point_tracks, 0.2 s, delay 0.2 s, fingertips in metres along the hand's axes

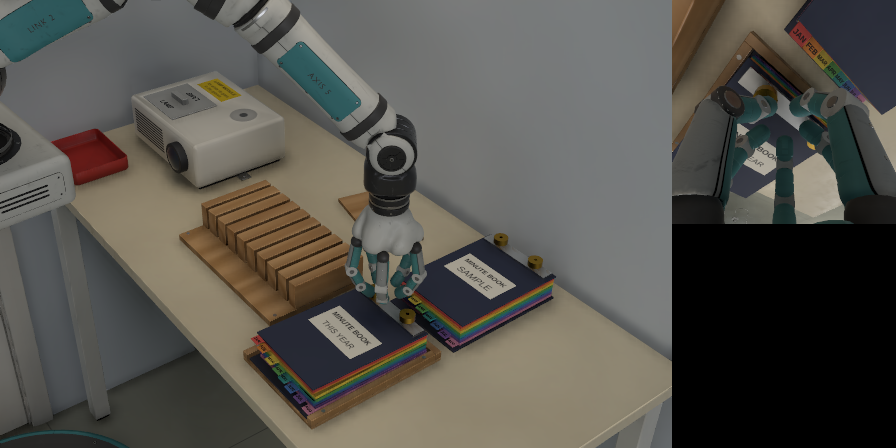R 77 96 1469, 0 82 57, 43 52 -74, 31, tips 0 -24 146, 22 -8 146, 15 17 146, -13 20 146, -23 -4 146. Base. Camera 1756, 1 -82 -57
0: (387.2, 221.1, 1.401)
1: (376.9, 275.7, 1.488)
2: (392.3, 294.3, 1.450)
3 thumb: (0.000, -0.024, 0.146)
4 index: (0.022, -0.008, 0.146)
5 middle: (0.015, 0.017, 0.146)
6 ring: (-0.013, 0.020, 0.146)
7 little: (-0.023, -0.004, 0.146)
base: (0.000, 0.000, 0.000)

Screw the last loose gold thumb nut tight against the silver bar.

0: (407.3, 236.4, 1.371)
1: (386.7, 297.1, 1.446)
2: (420.4, 304.5, 1.432)
5 middle: (0.015, 0.019, 0.147)
6 ring: (-0.014, 0.020, 0.146)
7 little: (-0.024, -0.007, 0.146)
